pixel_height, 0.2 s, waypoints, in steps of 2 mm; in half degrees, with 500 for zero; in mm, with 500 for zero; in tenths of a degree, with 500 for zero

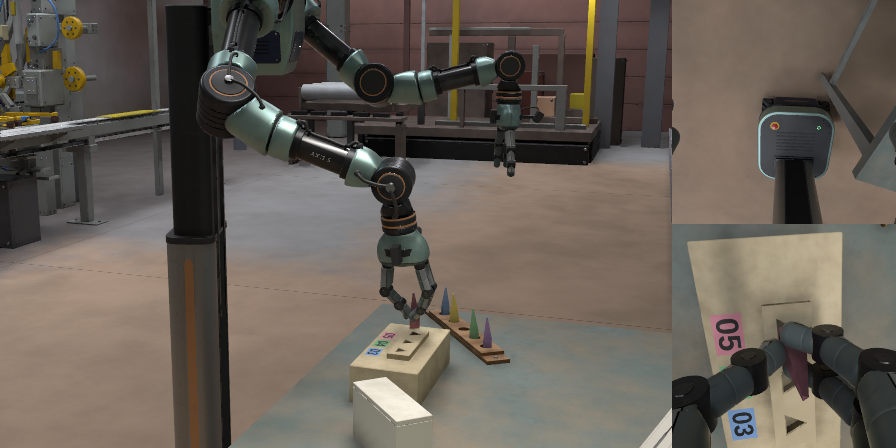R 129 459 1463, 15 99 9, 93 -10 -36, 0, tips 0 -7 145, 12 6 146, -12 6 146. L 404 290 2065, 0 100 0, -4 0 -100, 126, tips 0 75 145, 12 -74 147, -12 -74 147. Base. Camera 1395, 0 20 98, 100 0 0

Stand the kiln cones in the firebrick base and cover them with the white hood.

R410316462499499502500t500509496i500494497m500493497 L505165552500500500500 B500500501
